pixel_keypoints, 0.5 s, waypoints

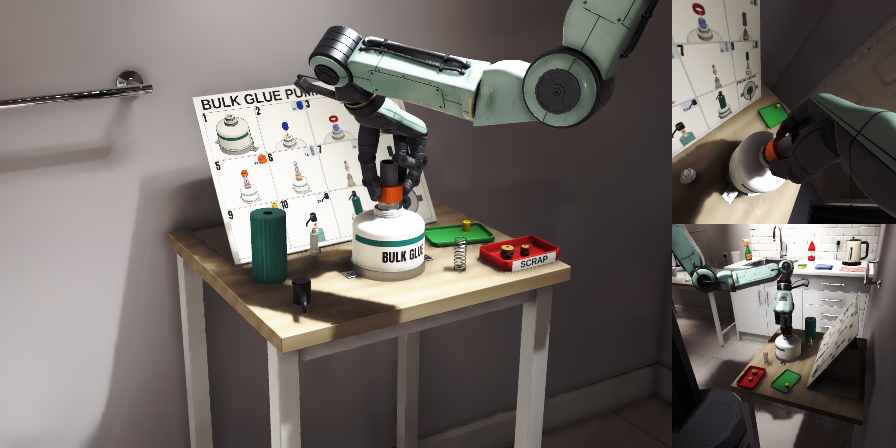R 87 -62 1535, 1 94 34, 75 -23 61, 37, tips 20 27 148, 31 83 150, 8 83 149, -13 52 68. Camera 607, -1 -94 -34

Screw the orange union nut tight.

R552335501542450495560435506t501495500i500505500m500505500r500500500
